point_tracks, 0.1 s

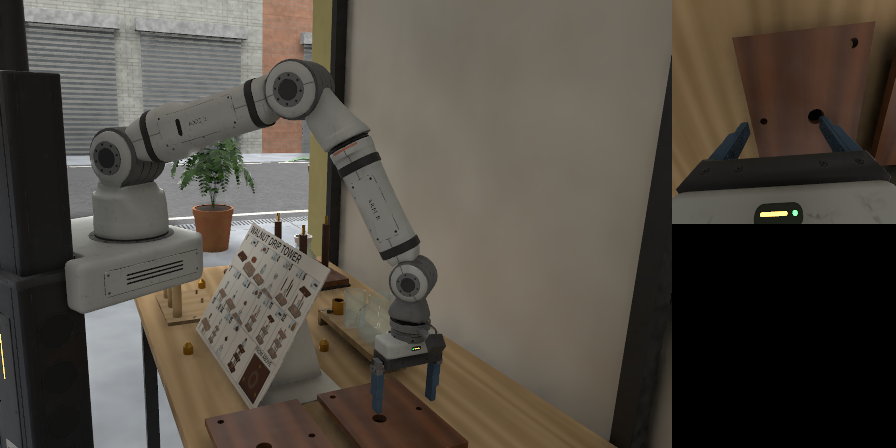R 121 308 978, -4 97 22, -90 6 -42, 100. Base. Camera 1293, 3 -97 -22
0: (408.0, 333.9, 0.951)
1: (431.6, 390.5, 1.003)
2: (373.7, 403.5, 0.952)
base: (0.000, 0.000, 0.000)

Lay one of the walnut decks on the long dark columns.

0: (408.4, 335.5, 0.953)
1: (431.7, 391.8, 1.005)
2: (374.3, 405.2, 0.953)
